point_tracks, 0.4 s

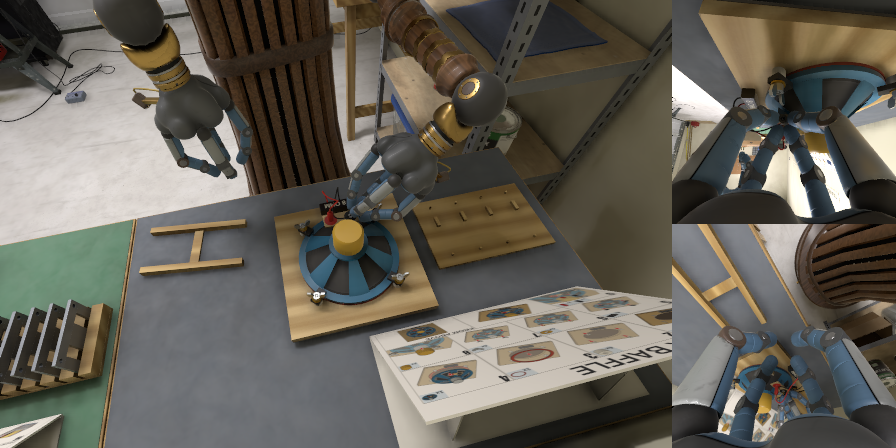R -223 -125 666, 21 58 79, 88 -46 11, 36, tips 0 -28 179, 28 0 179, 0 28 179, -27 0 179. L 47 -34 661, -64 58 50, 71 70 10, 12, tips 0 20 179, 22 0 179, 1 -11 180, -10 1 180. Base. Camera 621, -4 -56 -83
0: (193.8, 111.9, 0.571)
1: (213.3, 168.0, 0.662)
2: (238.3, 155.9, 0.669)
3: (0.000, -0.028, 0.179)
4: (0.028, 0.000, 0.179)
5: (0.000, 0.028, 0.179)
6: (-0.027, 0.000, 0.179)
10: (402.1, 166.8, 0.601)
11: (363.5, 211.8, 0.662)
12: (352.5, 200.7, 0.659)
13: (0.000, 0.020, 0.179)
14: (0.022, 0.000, 0.179)
15: (0.001, -0.011, 0.180)
16: (-0.010, 0.001, 0.180)
base: (0.000, 0.000, 0.000)

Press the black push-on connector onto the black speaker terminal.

6: (-0.028, 0.000, 0.179)
10: (402.2, 166.8, 0.601)
11: (361.5, 209.8, 0.662)
12: (354.6, 202.8, 0.660)
13: (0.000, 0.012, 0.175)
14: (0.009, 0.000, 0.173)
15: (0.000, 0.002, 0.172)
16: (0.004, 0.000, 0.171)
